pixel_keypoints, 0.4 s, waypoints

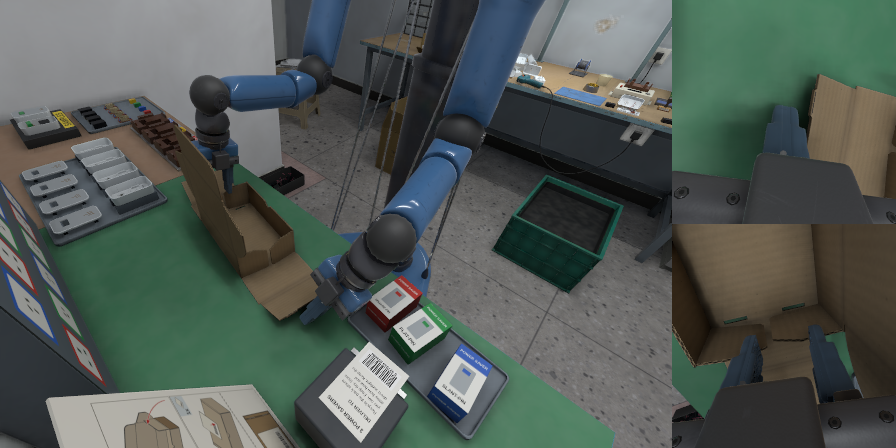R -292 -85 754, -17 78 60, -76 28 -58, 44. L -49 171 572, -60 67 45, -59 -74 32, 0. Base. Camera 542, 6 -74 -67

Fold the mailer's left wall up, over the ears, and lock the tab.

R380385512397447514369456510 L509578500462614507467628512 B500500500
